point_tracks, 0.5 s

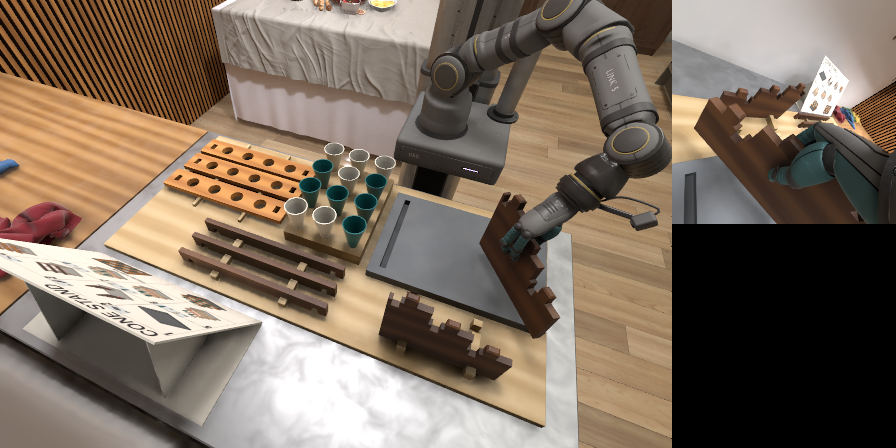R 322 50 588, -1 67 74, -97 17 -16, 7, tips 13 32 106, 18 51 106, 3 51 106. Base. Camera 636, 1 -64 -77
0: (552.8, 202.2, 0.499)
1: (526.2, 250.1, 0.590)
2: (512.6, 252.8, 0.586)
3: (0.013, 0.032, 0.106)
4: (0.018, 0.051, 0.106)
5: (0.003, 0.051, 0.106)
base: (0.000, 0.000, 0.000)

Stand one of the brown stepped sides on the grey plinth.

0: (583.5, 189.1, 0.517)
1: (551.8, 239.9, 0.605)
2: (540.1, 238.2, 0.607)
3: (0.015, 0.049, 0.099)
4: (0.017, 0.042, 0.103)
5: (0.003, 0.044, 0.103)
